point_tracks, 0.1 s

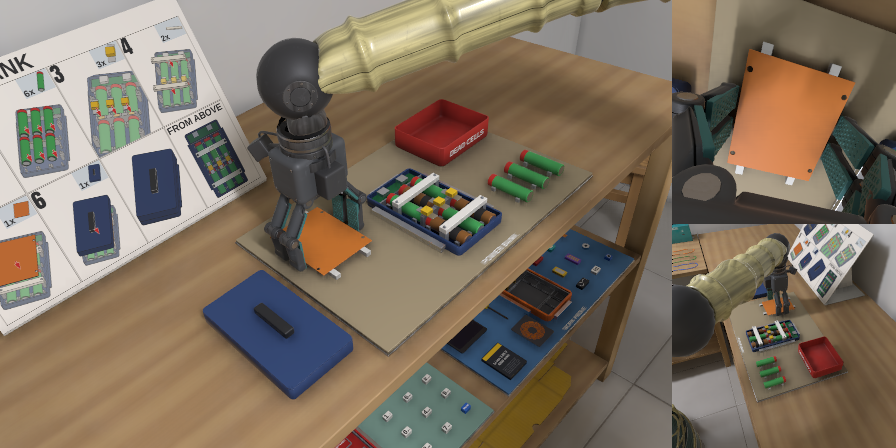R -21 17 820, 10 76 64, 73 -50 48, 92. Camera 556, -9 -76 -64
0: (307.9, 161.5, 0.743)
1: (287.1, 257.3, 0.793)
2: (349.0, 215.0, 0.846)

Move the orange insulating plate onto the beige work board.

0: (308.1, 161.9, 0.743)
1: (285.4, 258.9, 0.792)
2: (350.9, 214.1, 0.848)
